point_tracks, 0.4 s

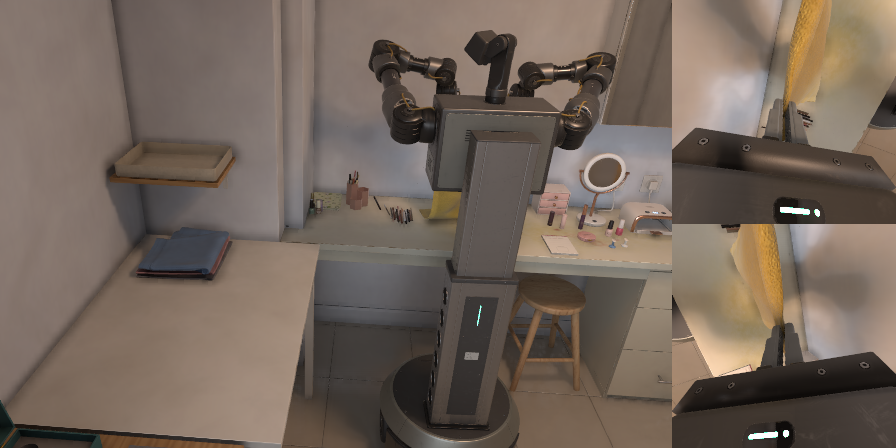R 650 -358 2173, -21 62 76, 5 -76 64, 5. L 460 -371 2182, 20 63 75, -5 77 -64, 6. Base. Camera 1062, 3 -89 -46
0: (509.5, 111.4, 2.082)
1: (496.3, 136.5, 2.165)
2: (495.4, 132.4, 2.181)
10: (446.8, 108.2, 2.092)
11: (448.5, 133.7, 2.173)
12: (448.0, 129.5, 2.190)
base: (0.000, 0.000, 0.000)

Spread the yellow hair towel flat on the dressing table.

0: (510.0, 103.0, 2.081)
1: (496.5, 127.4, 2.169)
2: (495.7, 122.8, 2.184)
10: (447.6, 99.7, 2.090)
11: (448.9, 124.6, 2.177)
12: (448.4, 119.9, 2.193)
